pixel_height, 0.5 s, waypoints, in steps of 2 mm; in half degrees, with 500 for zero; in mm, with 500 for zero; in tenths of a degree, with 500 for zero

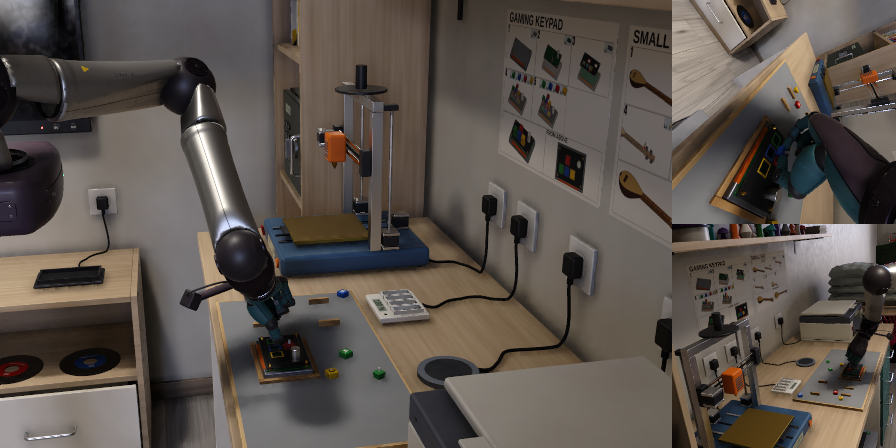R -97 610 1245, 40 91 9, -23 0 97, 4, tips 18 33 106, 18 59 108, 6 44 63, -10 42 56, -22 42 51. Base. Camera 1441, 0 31 95, 100 0 0

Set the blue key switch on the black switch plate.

R278342411500503500496t500504498i501494497m500500500r500500500l500500500 B500500500
